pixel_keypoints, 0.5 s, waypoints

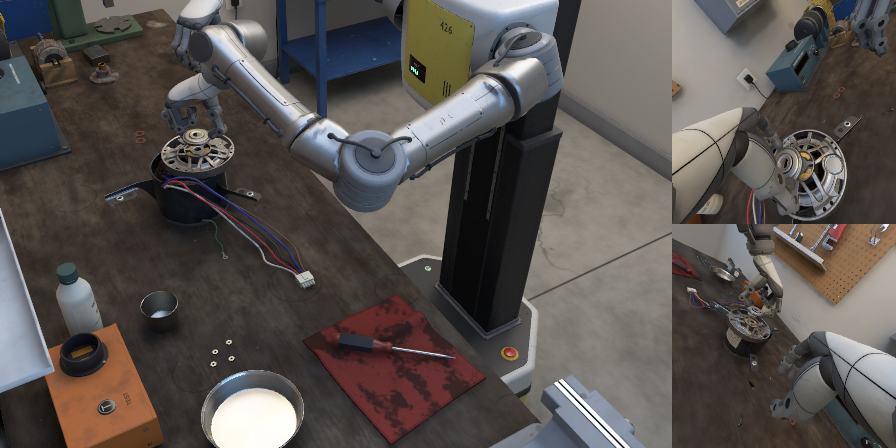R -290 -354 1555, -8 85 52, -46 43 -78, 39, tips 14 23 134, 25 78 136, 6 78 135, -12 79 131. L -270 -172 1380, 0 76 65, 99 7 -8, 29, tips 14 -19 124, 17 -80 124, 7 -48 68, -11 -46 61. Camera 1810, 0 -76 -65

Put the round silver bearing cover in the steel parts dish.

R366174500376251501357263498t500500500i500500500r500501500 L355316444373401449355400446t501492499i501509498m500500500r500499499
